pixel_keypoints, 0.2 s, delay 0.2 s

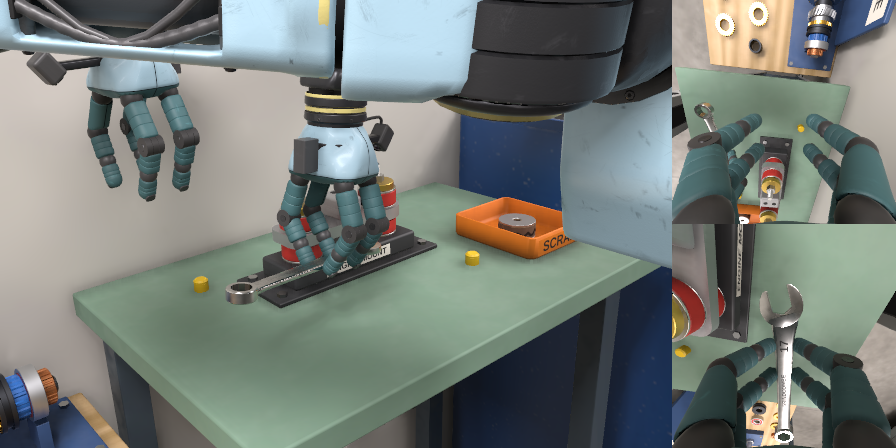R -5 31 703, -3 96 27, 79 19 -59, 14, tips 19 -15 131, 19 16 131, -19 14 131, -19 -14 131. L -184 -48 674, 4 94 34, -71 -21 67, 45, tips 19 31 131, 19 -31 131, -19 -30 131, -19 30 131. Base. Camera 346, -4 -94 -35

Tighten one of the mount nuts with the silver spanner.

R503261503496441490515440517t500516493i500475489m500477489r500523489 L284209516287389514318404519t500500500m500500500r500500500 B500500500
